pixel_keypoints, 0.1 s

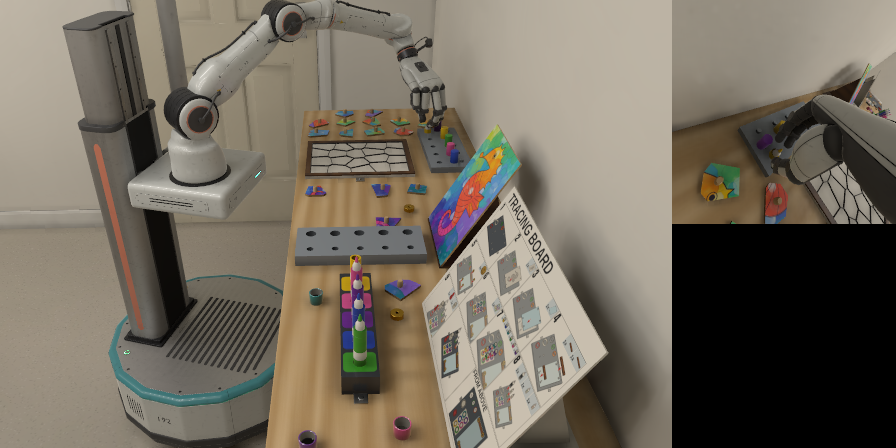R 291 -332 1898, 5 87 49, 51 40 -77, 29, tips 21 42 176, 34 91 178, 9 92 178, -14 57 94, -31 56 84. Base. Camera 766, -2 -86 -52

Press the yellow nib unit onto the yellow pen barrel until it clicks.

R591292504586345502594350505t500500500i500500500m500500500r500500500l500500500 B500500500
